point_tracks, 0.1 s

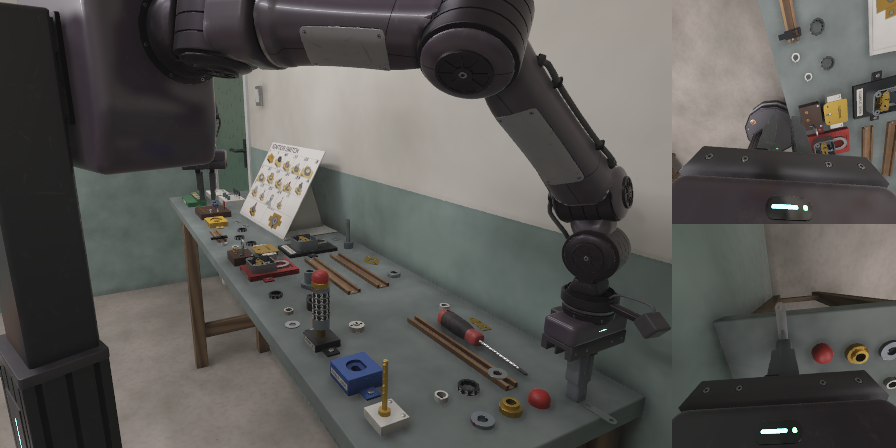R 341 237 653, 1 97 26, -90 12 -43, 0. L -347 -78 1243, 1 97 26, 99 -4 10, 18. Base. Camera 411, -1 -97 -26
0: (586.2, 312.4, 0.623)
1: (579.8, 387.9, 0.658)
2: (570.3, 391.8, 0.649)
10: (202.9, 149.6, 1.212)
11: (214.0, 194.1, 1.245)
12: (199.5, 194.5, 1.241)
base: (0.000, 0.000, 0.000)

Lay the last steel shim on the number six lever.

0: (586.5, 312.5, 0.622)
1: (580.2, 388.0, 0.657)
2: (570.7, 391.9, 0.649)
10: (202.9, 149.5, 1.211)
11: (213.9, 194.0, 1.244)
12: (199.4, 194.5, 1.240)
